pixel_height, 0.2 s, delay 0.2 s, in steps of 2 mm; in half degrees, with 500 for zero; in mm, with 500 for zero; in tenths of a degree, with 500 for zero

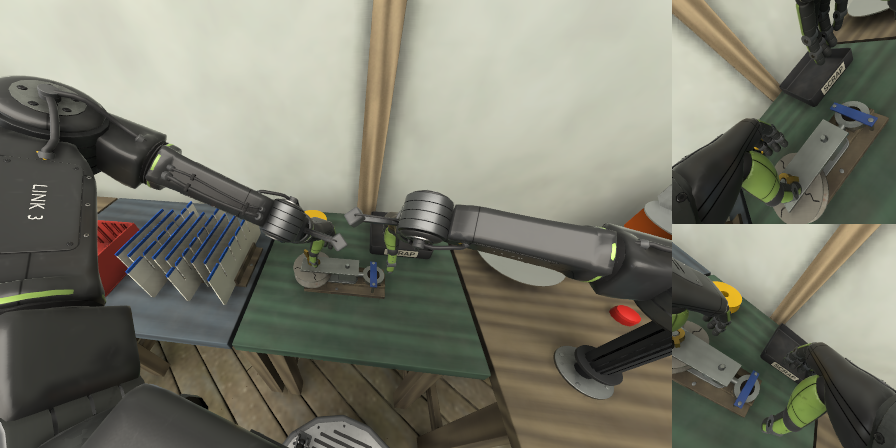R 124 415 356, 0 100 0, 11 0 99, 84, tips 15 -3 124, 21 96 125, 4 97 125, -12 97 122, -27 94 107. L -36 471 393, -1 100 0, -44 0 -90, 55, tips 15 -11 124, 21 -82 125, 4 -82 125, -12 -83 122, -28 -85 109. Base. Camera 1375, 0 68 73, 100 0 0

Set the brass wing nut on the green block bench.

R388249480500500500499t500500500i500501500m500500500r500500500l500503498 L315256449500500500501t500500500i500499500m500500500r500500500l500500500 B500500500
